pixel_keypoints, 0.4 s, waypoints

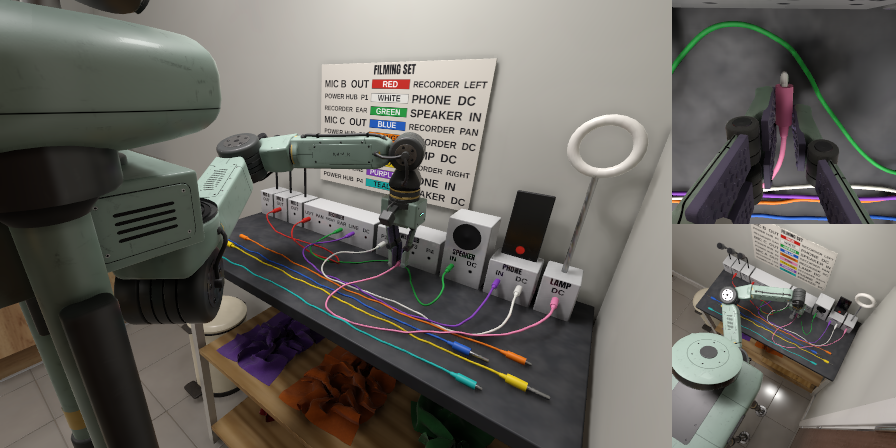R 147 79 753, 2 91 41, 78 24 -57, 11. Base. Camera 1252, 3 -93 -37

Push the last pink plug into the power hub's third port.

R571472529563541522571544531
